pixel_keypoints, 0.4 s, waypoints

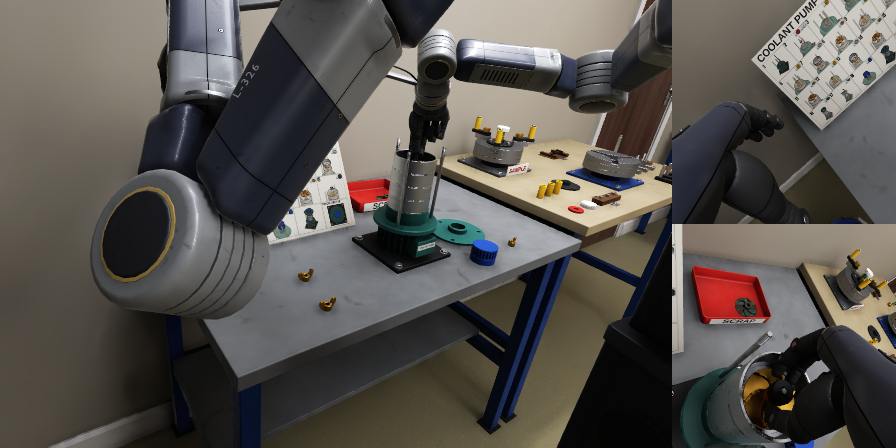R 173 -153 933, -8 89 44, 27 -41 87, 29, tips 14 25 124, 25 69 125, 5 69 125, -10 42 58, -22 41 53. L -176 -130 592, -8 90 44, 41 43 -81, 96, tips 15 12 123, 21 -106 124, 4 -106 125, -13 -107 122, -28 -104 102. Base. Camera 491, 8 -90 -43

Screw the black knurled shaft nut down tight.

R588310500588400501570389498t500500500i499500500m501500500r500499506l500500504 L369218499 B500500500
